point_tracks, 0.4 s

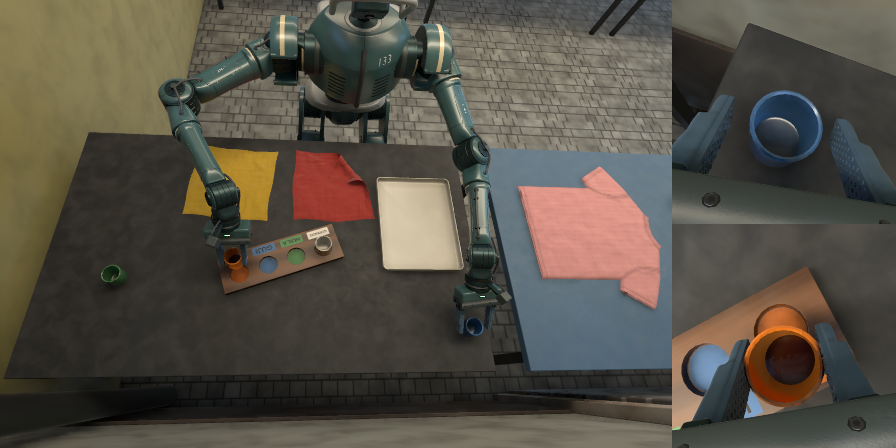R -278 100 936, -4 81 59, -99 3 -11, 46. L 381 282 952, 4 95 31, -99 9 -14, 72. Base. Camera 1796, 8 -41 -91
0: (226.4, 224.2, 0.865)
1: (245.2, 259.2, 0.940)
2: (220.1, 260.2, 0.933)
10: (476.8, 286.4, 0.915)
11: (457.4, 327.3, 0.946)
12: (488.3, 323.0, 0.959)
base: (0.000, 0.000, 0.000)

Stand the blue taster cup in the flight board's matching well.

0: (229.5, 236.1, 0.875)
1: (247.4, 270.0, 0.949)
2: (223.6, 271.0, 0.942)
10: (475.9, 290.8, 0.919)
11: (456.7, 331.5, 0.950)
12: (487.5, 327.1, 0.963)
